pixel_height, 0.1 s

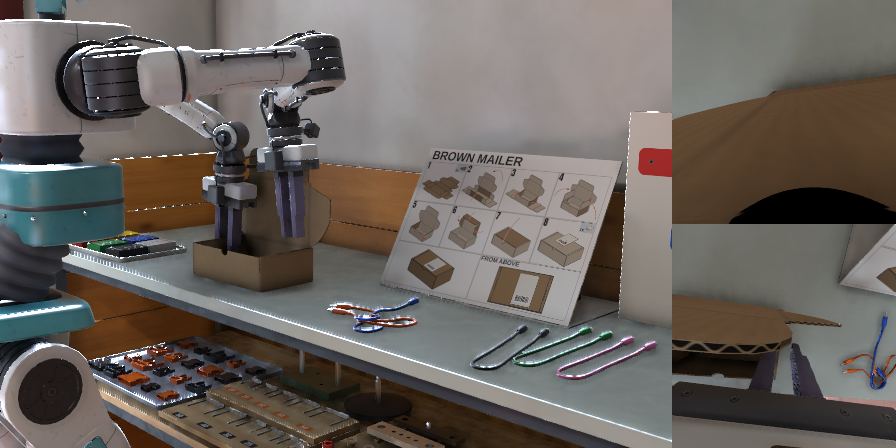R -83 283 1640, 8 99 -7, 70 -10 -71, 22. L -231 365 1790, -6 100 6, 70 8 -71, 27. Base. Camera 393, 0 16 99, 100 0 0

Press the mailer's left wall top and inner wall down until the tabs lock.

R292230111499500500500 L225256028502500502493 B500500500
